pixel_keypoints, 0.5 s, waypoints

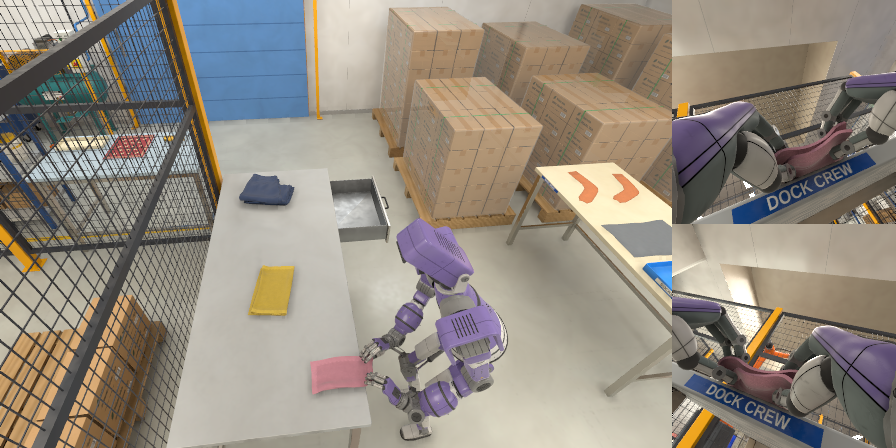R 130 588 1503, -76 57 -32, -16 -63 -76, 2, tips 16 40 123, 21 57 125, 4 58 125, -13 53 122. L 139 638 1450, -88 -15 46, 18 78 60, 3, tips 16 -40 123, 21 -58 125, 4 -58 125, -13 -54 122. Base. Camera 2262, 1 -74 -68

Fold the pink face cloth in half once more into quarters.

R548672492528701492528699498t503527487i499482493m500492497r500500500 L559744491533728494532725499t503474488i499517493m500509496r500500500
